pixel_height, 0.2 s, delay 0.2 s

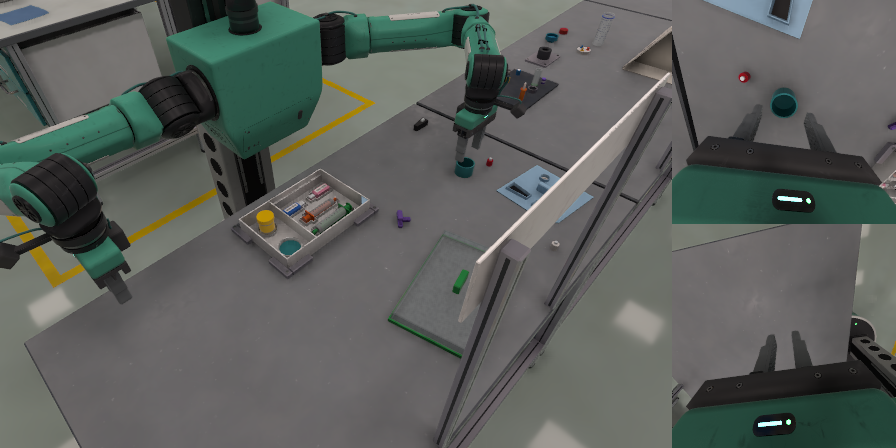R -360 565 422, 0 100 0, -71 0 71, 23. L 313 677 918, 0 100 0, -71 0 -70, 63. Base. Camera 749, -2 71 70, 100 3 0

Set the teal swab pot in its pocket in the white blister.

R117288184 L467150068 B500500500
